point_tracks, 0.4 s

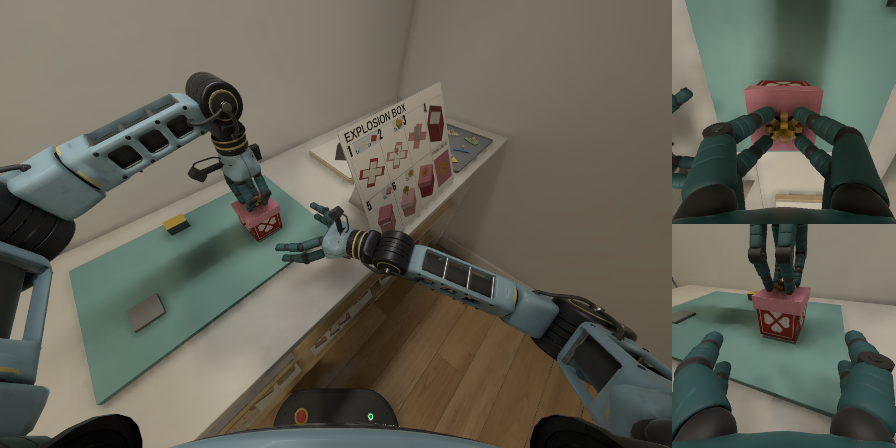R -82 16 528, -87 -18 46, 45 -68 59, 112, tips 19 -70 129, 19 71 129, -19 70 129, -19 -70 128. L -198 -58 531, -1 65 76, -69 -55 47, 18, tips 18 17 130, 19 -17 130, -19 -20 131, -19 20 131. Base. Camera 1281, 0 -66 -75
0: (345.6, 240.7, 0.474)
1: (283.9, 250.5, 0.490)
2: (314.1, 211.6, 0.567)
3: (0.019, -0.070, 0.129)
4: (0.019, 0.071, 0.129)
5: (-0.019, 0.070, 0.129)
6: (-0.019, -0.070, 0.128)
10: (234.5, 153.5, 0.440)
11: (247.3, 194.6, 0.540)
12: (255.6, 202.6, 0.522)
13: (0.018, 0.017, 0.130)
14: (0.019, -0.017, 0.130)
15: (-0.019, -0.020, 0.131)
16: (-0.019, 0.020, 0.131)
base: (0.000, 0.000, 0.000)

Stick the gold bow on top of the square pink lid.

5: (-0.019, 0.071, 0.129)
10: (234.6, 154.0, 0.441)
11: (245.2, 192.9, 0.545)
12: (258.0, 205.1, 0.518)
13: (0.018, 0.032, 0.131)
14: (0.019, -0.031, 0.131)
15: (-0.019, -0.031, 0.131)
16: (-0.019, 0.031, 0.131)
